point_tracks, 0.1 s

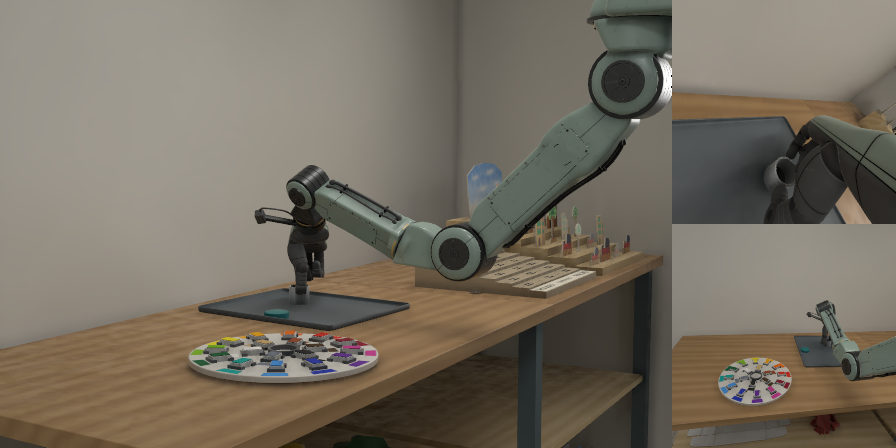R -74 146 2027, 1 100 10, -3 -10 100, 27, tips 22 24 128, 22 89 130, 8 52 89, -13 49 80. Base. Camera 364, 0 -100 -10
0: (299.4, 235.7, 2.015)
1: (299.9, 294.4, 2.003)
2: (300.1, 290.6, 2.050)
3: (0.022, 0.024, 0.128)
4: (0.022, 0.089, 0.130)
5: (0.008, 0.052, 0.089)
6: (-0.013, 0.049, 0.080)
base: (0.000, 0.000, 0.000)

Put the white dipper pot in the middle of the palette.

0: (299.4, 235.8, 2.015)
1: (299.9, 294.4, 2.004)
2: (300.2, 290.8, 2.049)
3: (0.022, 0.027, 0.128)
4: (0.022, 0.086, 0.130)
5: (0.008, 0.053, 0.089)
6: (-0.013, 0.049, 0.079)
